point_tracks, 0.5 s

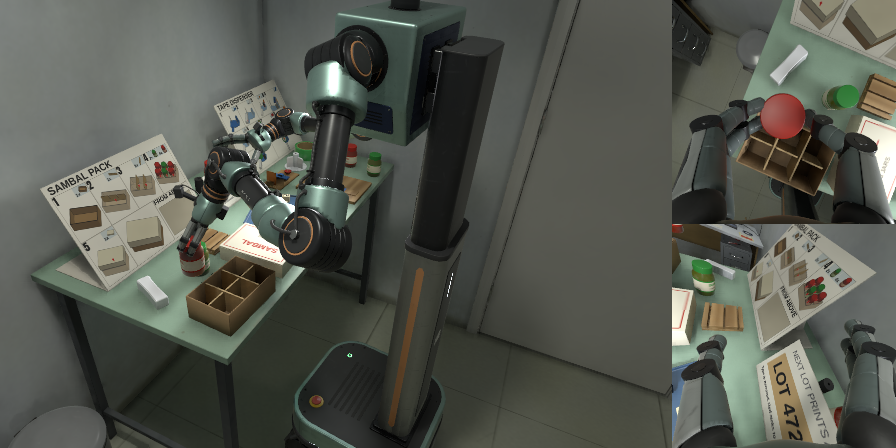R -339 -212 1528, -74 58 -35, -67 -70 24, 126, tips 0 -75 146, 12 74 147, -12 74 147. L -340 42 1113, -49 71 50, 9 -53 84, 39, tips 0 28 145, 12 -27 146, -12 -29 146. Base. Camera 847, 6 -84 -54
0: (259.4, 138.2, 1.570)
1: (244.0, 172.8, 1.511)
2: (216.2, 142.5, 1.546)
3: (0.000, -0.075, 0.146)
4: (0.012, 0.074, 0.147)
5: (-0.012, 0.074, 0.147)
10: (208.5, 203.5, 1.053)
11: (194.5, 234.0, 1.138)
12: (185.8, 248.2, 1.088)
13: (0.000, 0.028, 0.145)
14: (0.012, -0.027, 0.146)
15: (-0.012, -0.029, 0.146)
base: (0.000, 0.000, 0.000)

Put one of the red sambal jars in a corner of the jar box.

10: (220.6, 213.1, 1.034)
11: (202.7, 247.0, 1.106)
12: (198.8, 258.3, 1.069)
13: (0.000, 0.005, 0.137)
14: (0.012, -0.010, 0.141)
15: (-0.012, -0.010, 0.141)
